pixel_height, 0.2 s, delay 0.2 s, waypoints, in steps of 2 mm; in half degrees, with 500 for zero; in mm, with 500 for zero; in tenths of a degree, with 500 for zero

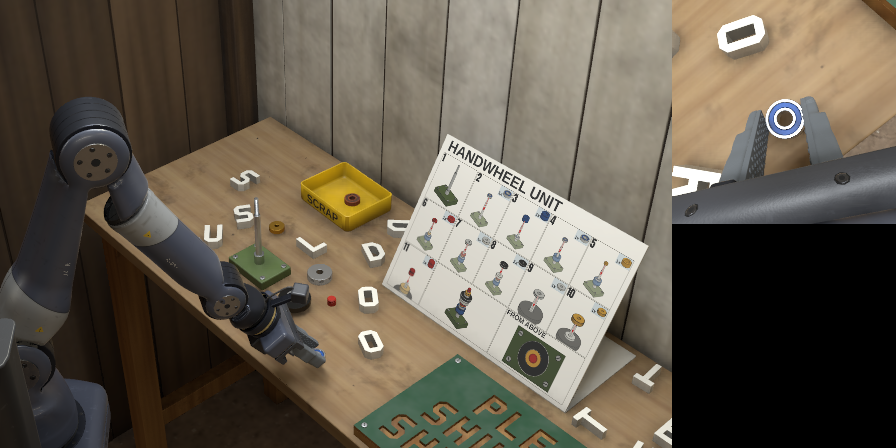R -36 1280 1304, 61 77 20, 30 0 -95, 30. Base. Camera 2153, 0 61 79, 100 0 0

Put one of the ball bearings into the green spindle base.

R301297473500486500471 B500500500
